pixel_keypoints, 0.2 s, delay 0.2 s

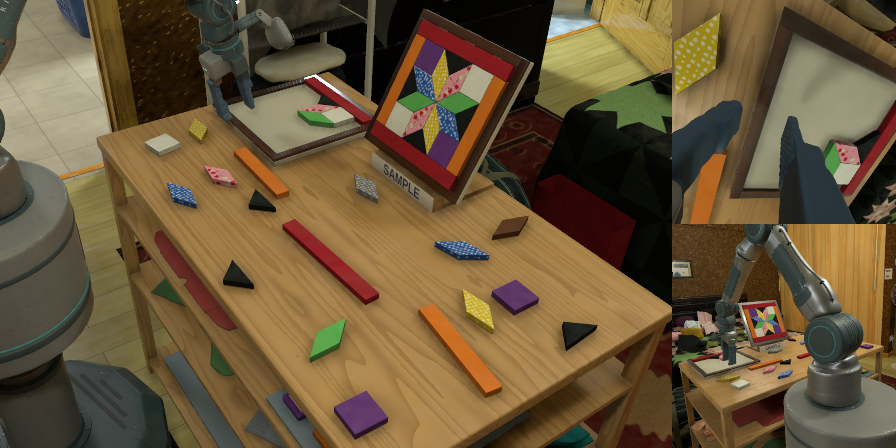R -198 -267 1613, 20 68 71, 78 -54 30, 47. Base. Camera 840, 2 -79 -61

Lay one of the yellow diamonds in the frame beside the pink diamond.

R357264496361344495385321497
